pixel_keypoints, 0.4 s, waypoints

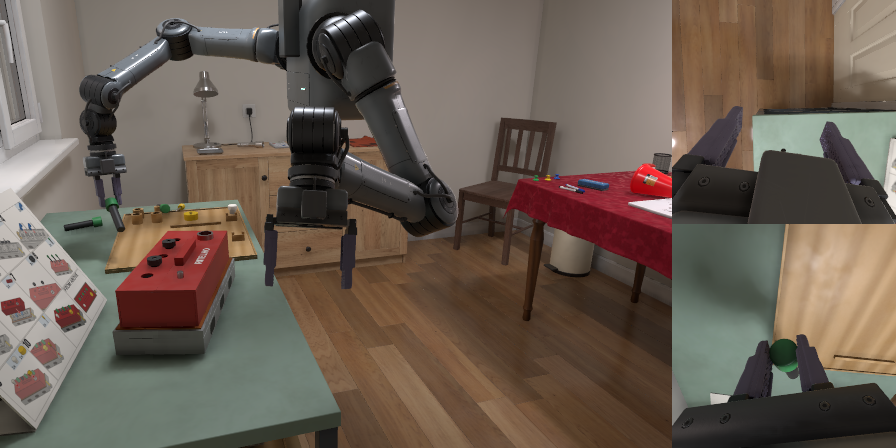R -605 -61 1364, 6 98 21, 82 -17 55, 30. L -38 75 693, -3 99 -15, -99 -5 -14, 94. Base. Camera 511, 1 -95 -31

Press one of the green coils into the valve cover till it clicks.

R277391418277463437284460430 L475452501
